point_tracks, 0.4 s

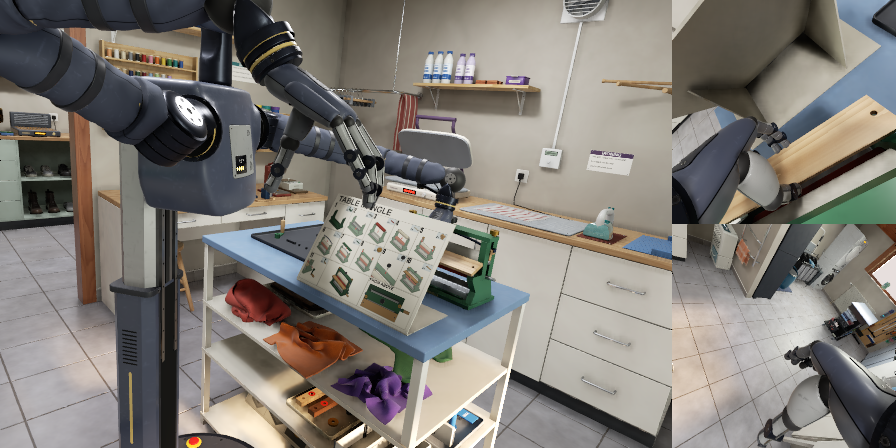R -18 -41 498, -10 97 24, 98 14 -14, 96, tips 15 -12 123, 21 106 124, 4 106 125, -13 107 122, -28 104 102. L 294 83 1288, 21 84 50, 71 -48 51, 49, tips 14 -13 124, 24 -78 125, 6 -78 125, -10 -43 56, -22 -42 51. Base. Camera 499, 10 -97 -24
0: (329.2, 80.9, 0.469)
1: (271.8, 182.1, 0.506)
2: (368.5, 194.4, 0.490)
3: (0.015, -0.012, 0.123)
4: (0.021, 0.106, 0.124)
5: (0.004, 0.106, 0.125)
6: (-0.013, 0.107, 0.122)
7: (-0.028, 0.104, 0.102)
10: (428.2, 216.9, 1.228)
11: (438.9, 244.5, 1.306)
12: (425.2, 256.4, 1.271)
13: (0.014, -0.013, 0.124)
14: (0.024, -0.078, 0.125)
15: (0.006, -0.078, 0.125)
16: (-0.010, -0.043, 0.056)
17: (-0.022, -0.042, 0.051)
base: (0.000, 0.000, 0.000)

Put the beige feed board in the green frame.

0: (329.2, 81.0, 0.469)
1: (271.8, 182.2, 0.506)
2: (368.6, 194.5, 0.490)
10: (428.0, 219.9, 1.229)
11: (437.2, 248.6, 1.303)
12: (426.3, 258.0, 1.276)
13: (0.018, -0.056, 0.110)
14: (0.022, -0.055, 0.120)
15: (0.005, -0.057, 0.118)
17: (-0.021, -0.042, 0.051)
